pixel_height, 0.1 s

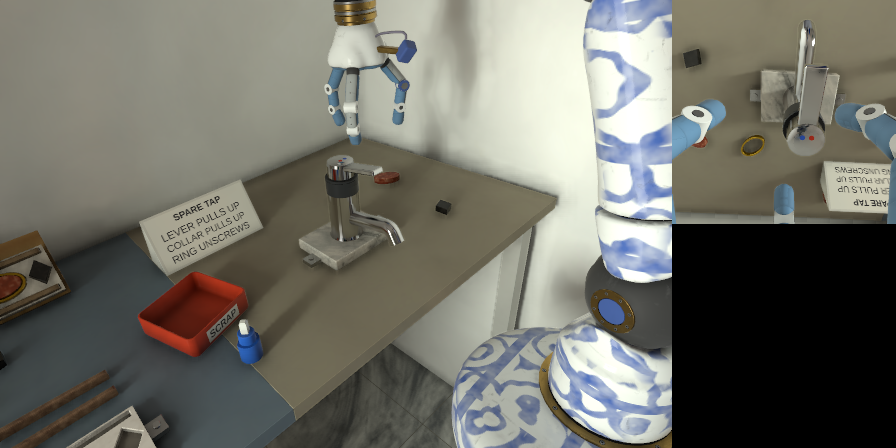R 22 240 679, 1 100 0, -97 1 -25, 92, tips 0 -58 147, 45 26 147, -45 26 147. Base. Camera 473, -5 53 84, 100 9 0

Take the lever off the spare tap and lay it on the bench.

R337127226501507501482t500508500i491494500m510494500 B500500500
